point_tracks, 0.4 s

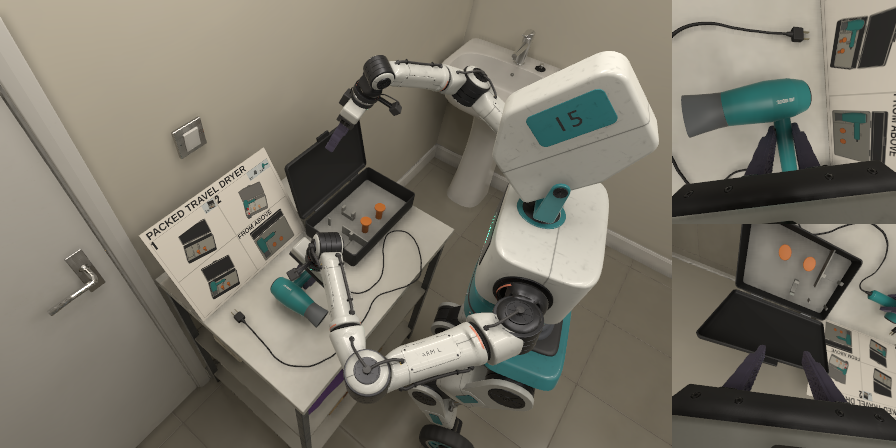R 3 -241 1226, -38 44 82, -45 69 -57, 68. L -93 155 1211, -28 41 87, -72 -69 9, 28. Base. Camera 1106, 2 -63 -78
0: (353.5, 110.0, 1.128)
1: (342.8, 128.8, 1.251)
2: (328.9, 146.7, 1.201)
10: (311.9, 264.7, 1.107)
11: (295.5, 272.7, 1.213)
12: (307.9, 284.8, 1.209)
base: (0.000, 0.000, 0.000)

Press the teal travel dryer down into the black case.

0: (369.8, 128.4, 1.111)
1: (350.9, 150.6, 1.221)
2: (347.3, 165.9, 1.181)
10: (312.2, 264.4, 1.106)
11: (299.2, 276.2, 1.211)
12: (304.3, 281.2, 1.209)
